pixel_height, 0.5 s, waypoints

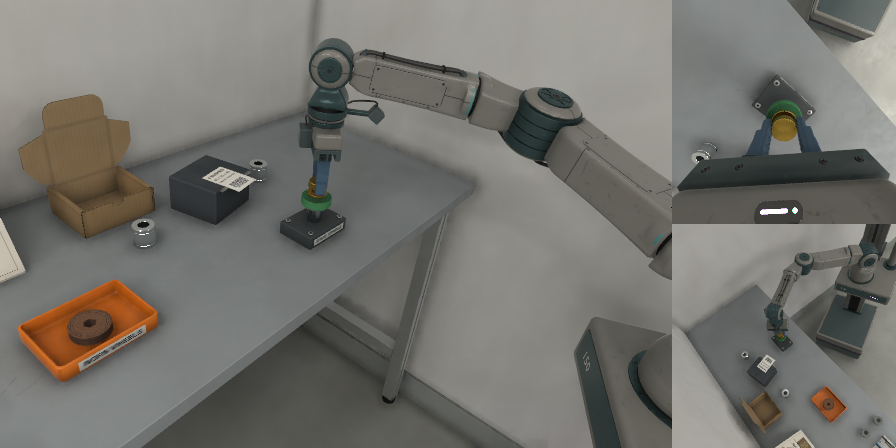R 24 465 849, 1 100 0, 14 0 -99, 34. Camera 575, 7 54 84, 99 -12 0

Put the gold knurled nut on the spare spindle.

R318182110501625500490
